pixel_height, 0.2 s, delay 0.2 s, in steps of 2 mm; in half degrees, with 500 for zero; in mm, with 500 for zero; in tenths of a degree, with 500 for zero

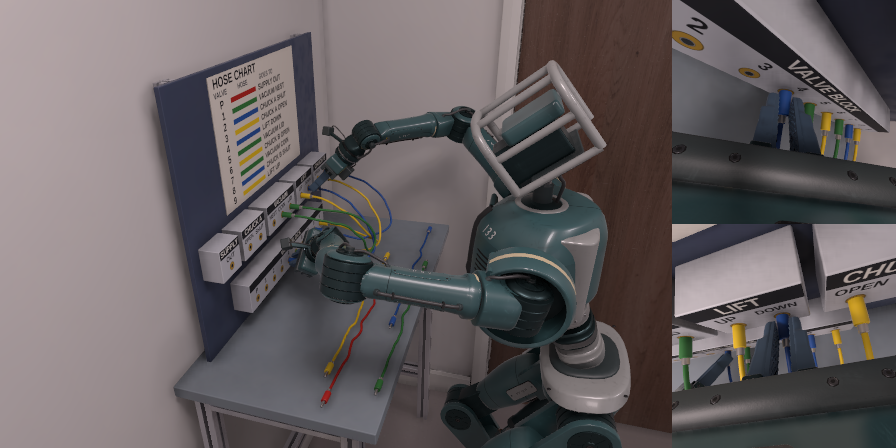R -83 567 1389, -68 71 15, 31 9 95, 13. L -140 708 1228, -50 57 65, 27 -61 74, 13. Base. Camera 1618, -2 44 90, 100 5 0

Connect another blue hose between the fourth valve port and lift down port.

R314184526500500498488 L294258455499500499488 B501500501
